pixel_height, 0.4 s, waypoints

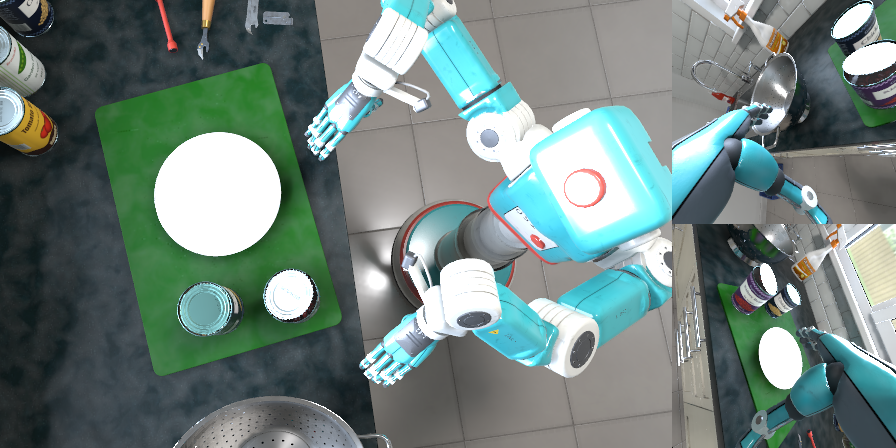R 20 794 270, 0 100 0, -73 0 -68, 63, tips 10 -25 70, 14 88 70, 2 88 71, -8 88 68, -21 83 55. L 78 774 -15, 0 100 0, 73 0 69, 63, tips 10 25 70, 14 -88 70, 3 -88 71, -8 -88 68, -20 -83 55. Camera 1010, 0 99 17, 100 0 0

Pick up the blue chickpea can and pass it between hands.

R330144201476513492500t500500500i500499500m500500500r500499501l500500500 L385337214514499514500t500501499i500500500m500500500r500501500l500500499
